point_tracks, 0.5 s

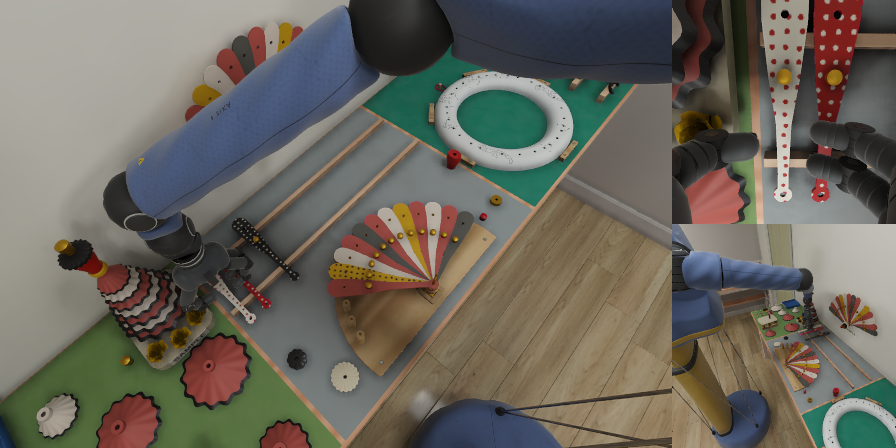R -254 149 842, 8 51 86, 72 -62 30, 40, tips 0 -32 159, 15 31 160, -15 31 160. Base. Camera 1590, -8 -51 -86
0: (202.3, 267.1, 0.739)
1: (211.8, 297.7, 0.833)
2: (233.5, 279.7, 0.851)
3: (0.000, -0.032, 0.159)
4: (0.015, 0.031, 0.160)
5: (-0.015, 0.031, 0.160)
base: (0.000, 0.000, 0.000)

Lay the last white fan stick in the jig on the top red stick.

0: (201.7, 266.5, 0.753)
1: (210.4, 296.1, 0.847)
2: (232.2, 278.6, 0.865)
